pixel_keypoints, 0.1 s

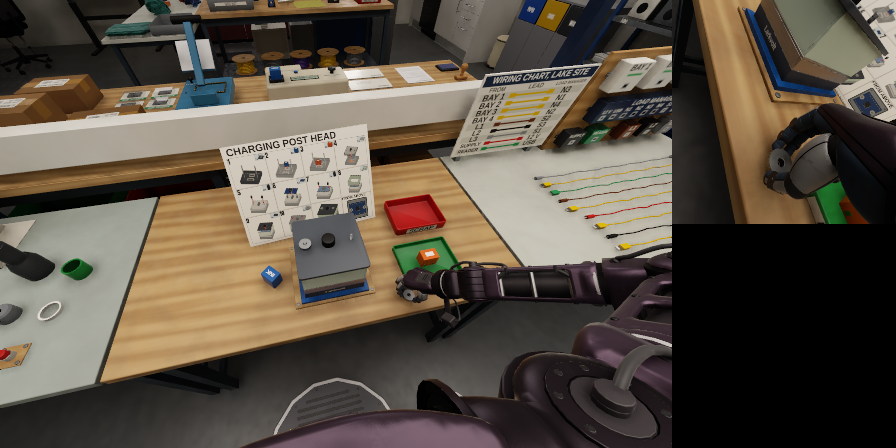R 195 192 657, 0 62 78, -80 -47 38, 23, tips 13 21 104, 20 55 105, 5 57 105, -8 36 47, -18 35 43. Base. Head -13 52. Camera 648, 0 -62 -78

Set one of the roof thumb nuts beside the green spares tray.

R583574502577611504566599499t500499500i500501500m500501500r500500500l500500501 B500500500
